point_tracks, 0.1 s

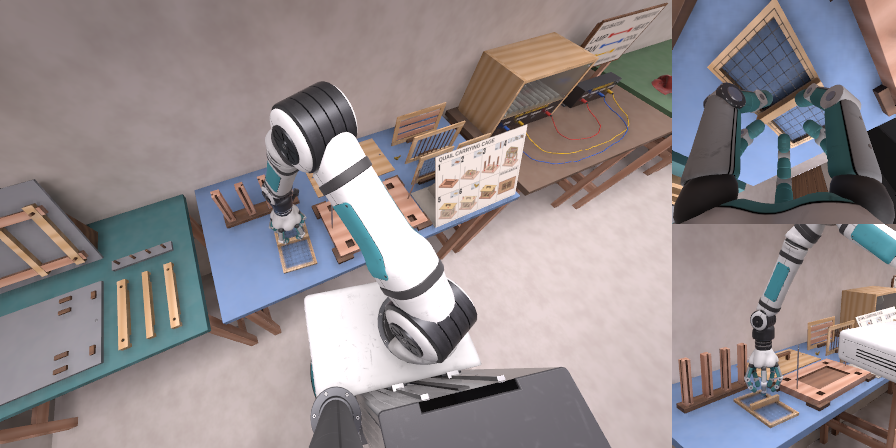R -170 27 968, 0 50 87, 31 82 -47, 54, tips 0 -35 147, 33 -11 147, 20 28 147, -20 28 147, -33 -11 147. Base. Camera 937, 0 -50 -87
0: (283.9, 213.1, 0.864)
1: (287.3, 222.1, 0.985)
2: (291.8, 238.6, 0.951)
3: (0.000, -0.035, 0.147)
4: (0.033, -0.011, 0.147)
5: (0.020, 0.028, 0.147)
6: (-0.020, 0.028, 0.147)
7: (-0.033, -0.011, 0.147)
base: (0.000, 0.000, 0.000)

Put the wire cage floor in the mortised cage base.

0: (284.9, 217.3, 0.886)
1: (288.0, 225.4, 1.007)
2: (292.5, 241.8, 0.972)
5: (0.021, 0.028, 0.147)
6: (-0.021, 0.028, 0.147)
